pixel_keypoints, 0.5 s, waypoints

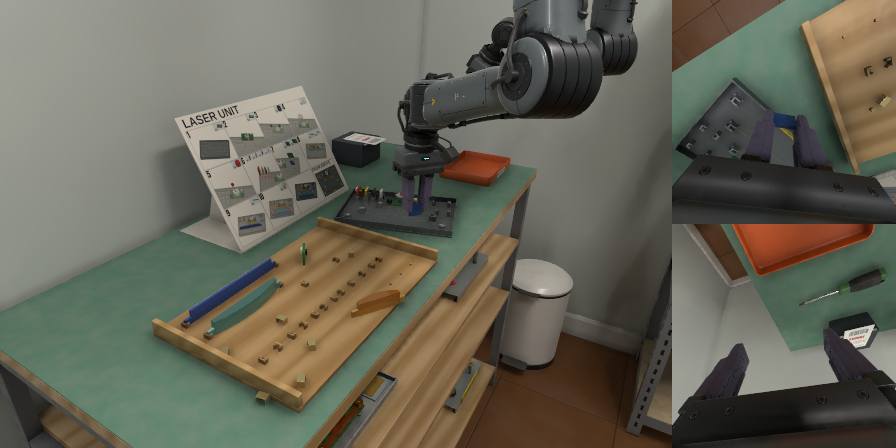R 387 -382 1453, -36 65 67, -65 34 -68, 94. L 168 -43 1031, -1 90 44, -94 14 -31, 27. Base. Camera 499, 0 -90 -44

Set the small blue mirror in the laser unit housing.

L608369589599444593608445576 B500500500
